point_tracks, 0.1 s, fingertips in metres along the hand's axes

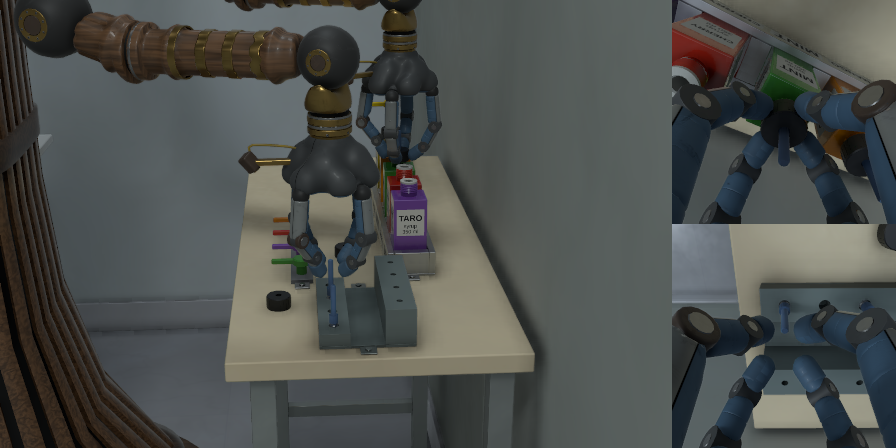R -6 49 1438, 1 94 34, 68 -26 69, 30, tips 0 -24 179, 25 0 179, 0 25 179, -25 0 179. L 113 -132 1846, 1 94 34, -96 -8 27, 30, tips 0 25 178, 25 -1 179, 0 -25 178, -25 0 178. Base. Camera 656, -1 -94 -34
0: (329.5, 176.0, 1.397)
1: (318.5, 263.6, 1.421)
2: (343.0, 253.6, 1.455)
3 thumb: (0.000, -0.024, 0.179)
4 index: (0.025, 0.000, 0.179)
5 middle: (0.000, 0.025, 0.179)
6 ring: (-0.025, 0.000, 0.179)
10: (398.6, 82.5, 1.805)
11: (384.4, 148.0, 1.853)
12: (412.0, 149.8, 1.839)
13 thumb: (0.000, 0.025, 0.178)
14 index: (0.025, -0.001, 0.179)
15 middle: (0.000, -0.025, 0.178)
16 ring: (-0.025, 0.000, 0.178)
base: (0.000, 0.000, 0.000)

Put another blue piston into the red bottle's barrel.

0: (329.3, 176.0, 1.397)
1: (318.2, 263.7, 1.421)
2: (342.9, 253.5, 1.455)
4 index: (0.026, 0.000, 0.179)
5 middle: (0.000, 0.026, 0.179)
6 ring: (-0.026, 0.000, 0.179)
10: (398.9, 82.5, 1.805)
11: (390.4, 147.2, 1.857)
12: (406.3, 150.6, 1.834)
13 thumb: (0.000, 0.015, 0.172)
14 index: (0.006, 0.000, 0.170)
15 middle: (0.000, -0.009, 0.170)
16 ring: (-0.008, 0.000, 0.169)
